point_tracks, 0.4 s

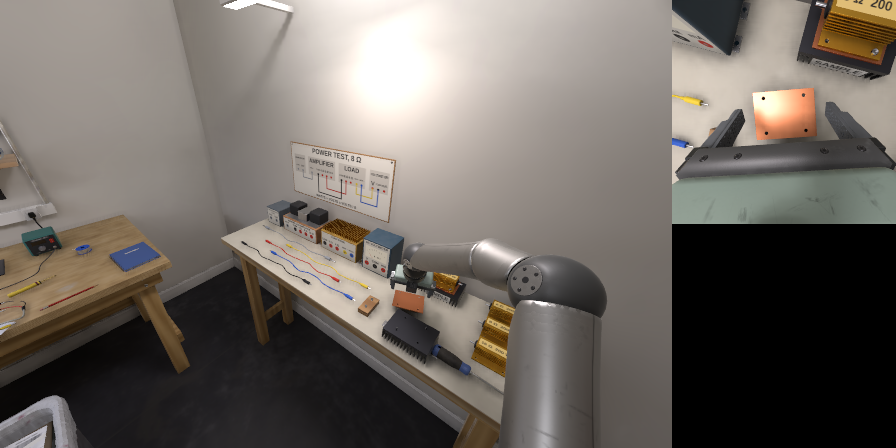R 258 226 868, 15 61 78, 94 16 -31, 110. Base. Camera 684, 0 -88 -47
0: (413.0, 272.8, 0.774)
1: (390.9, 284.1, 0.888)
2: (429.7, 293.3, 0.848)
base: (0.000, 0.000, 0.000)

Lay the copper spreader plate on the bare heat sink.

0: (411.2, 281.4, 0.791)
1: (389.7, 291.4, 0.904)
2: (427.7, 300.7, 0.864)
